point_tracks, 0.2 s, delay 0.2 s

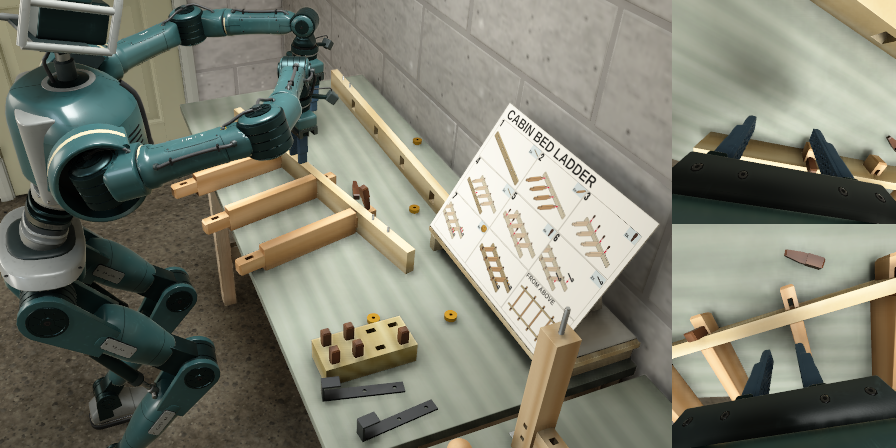R -88 -163 1626, 0 79 61, 51 52 -68, 32. L -83 -326 1839, -3 81 58, 56 50 -66, 75. Base. Camera 964, 0 -80 -60
0: (295.2, 106.7, 1.553)
1: (291.9, 147.9, 1.644)
2: (302.5, 158.0, 1.608)
10: (303.8, 55.9, 1.768)
11: (313.2, 106.2, 1.807)
12: (293.9, 92.5, 1.870)
base: (0.000, 0.000, 0.000)

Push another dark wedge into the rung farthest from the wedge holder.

0: (304.5, 128.7, 1.474)
1: (300.6, 170.8, 1.564)
2: (311.2, 182.1, 1.528)
10: (303.7, 56.0, 1.768)
11: (313.1, 106.3, 1.807)
12: (293.9, 92.5, 1.870)
